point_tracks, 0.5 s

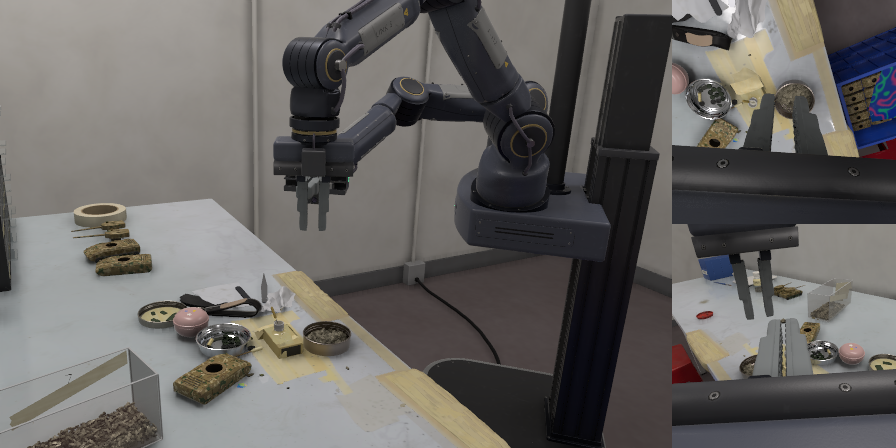R -51 -54 961, -17 30 -94, -98 -8 15, 3. L -34 -4 858, -3 95 31, 100 2 3, 16. Camera 426, 3 -95 -31
0: (318.5, 173.7, 1.073)
1: (310.9, 190.4, 0.959)
2: (297.1, 189.4, 0.962)
10: (313.2, 138.8, 0.821)
11: (324.2, 220.5, 0.858)
12: (299.6, 220.0, 0.857)

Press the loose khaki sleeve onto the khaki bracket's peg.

0: (318.4, 173.8, 1.073)
1: (310.0, 190.4, 0.959)
2: (298.0, 189.5, 0.962)
10: (344.8, 200.8, 0.743)
11: (354.2, 286.3, 0.785)
12: (328.5, 288.8, 0.774)
